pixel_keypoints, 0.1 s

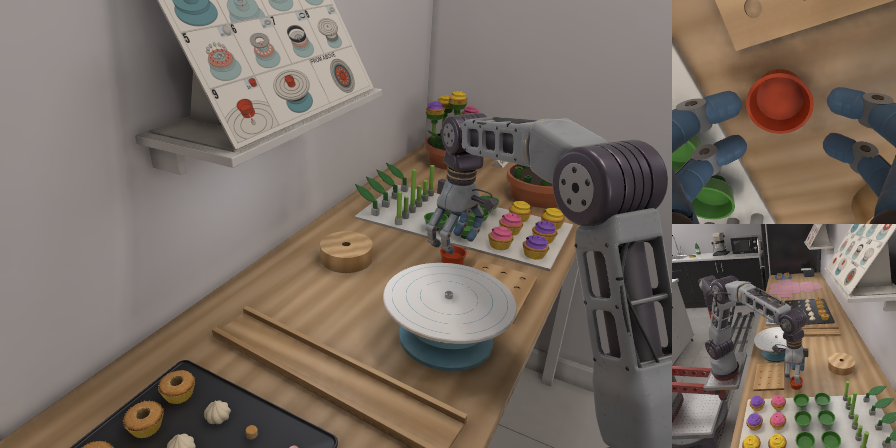R 261 40 1179, 1 88 48, -74 33 -59, 56, tips 18 -35 136, 18 37 137, -18 37 137, -18 -37 137. Camera 652, -2 -88 -47

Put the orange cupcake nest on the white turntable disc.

R620460510626523510604542507t500499501i500500500m500500500r500501500
